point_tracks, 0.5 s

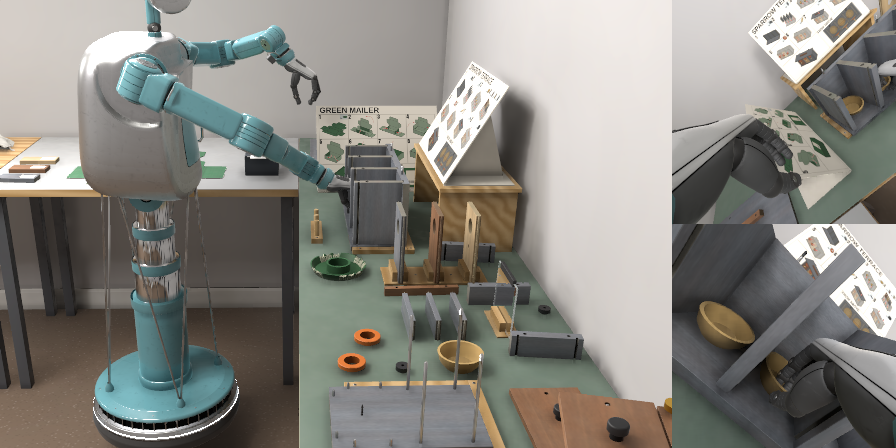R 72 -37 2170, 35 87 34, 94 -34 -8, 4, tips 15 36 124, 21 54 125, 4 56 125. L -103 -407 2393, -1 93 36, -100 0 -5, 22, tips 15 -28 125, 21 -65 126, 4 -65 126. Base. Camera 788, 2 -93 -36
0: (345.5, 174.5, 2.130)
1: (355.4, 211.9, 2.171)
2: (363.0, 209.2, 2.169)
3: (0.015, 0.036, 0.124)
4: (0.021, 0.054, 0.125)
5: (0.004, 0.056, 0.125)
10: (303.7, 62.6, 2.349)
11: (297.3, 99.5, 2.392)
12: (310.1, 99.5, 2.394)
13: (0.015, -0.028, 0.125)
14: (0.021, -0.065, 0.126)
15: (0.004, -0.065, 0.126)
base: (0.000, 0.000, 0.000)

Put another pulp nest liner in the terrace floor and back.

0: (345.5, 174.4, 2.129)
1: (353.5, 212.6, 2.172)
2: (364.9, 208.4, 2.169)
3: (0.015, 0.028, 0.124)
4: (0.021, 0.062, 0.125)
5: (0.004, 0.063, 0.125)
10: (303.6, 62.6, 2.349)
11: (297.4, 99.5, 2.392)
12: (310.1, 99.5, 2.394)
